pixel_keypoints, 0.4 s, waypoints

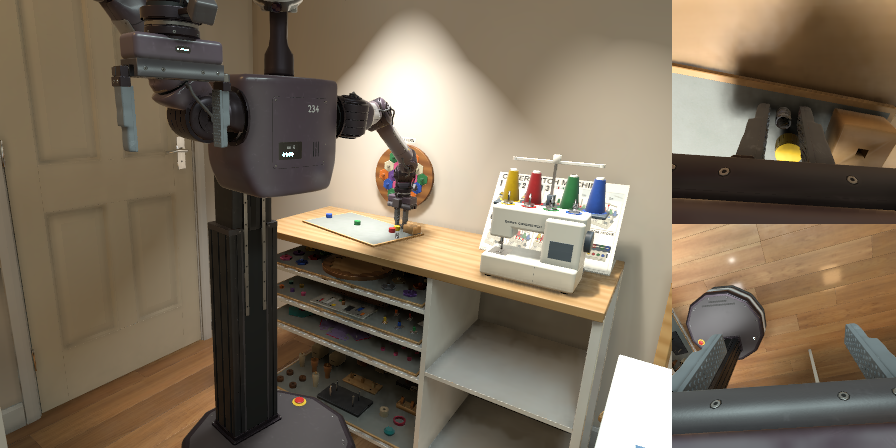R -200 -107 585, -3 97 25, -71 16 -69, 110. L 262 4 1863, -3 97 25, 72 20 -66, 25. Base. Camera 1251, 3 -97 -25

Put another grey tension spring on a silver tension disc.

R337223500387371500291376500 L565457500567501502560498498 B500500500
